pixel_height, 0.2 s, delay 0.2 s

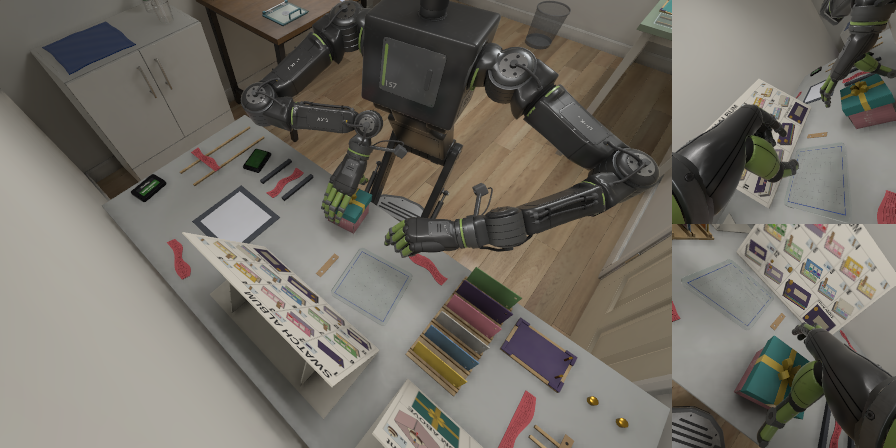R 22 760 567, -2 100 1, -52 0 -85, 96, tips 17 -35 108, 21 128 109, 4 128 110, -12 126 108, -29 119 91. L 128 669 374, -43 90 4, 89 43 -12, 26, tips 15 -18 124, 15 -75 126, 6 -44 74, -10 -40 66, -21 -39 59. Base. Camera 838, -2 84 55, 100 3 0

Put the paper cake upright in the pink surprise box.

R350200084500500500500t499499499i500502498m500502498r500505496l499506493 L399245170500500500499t500500500i500500500m499500500r500500499l500500500 B500500500
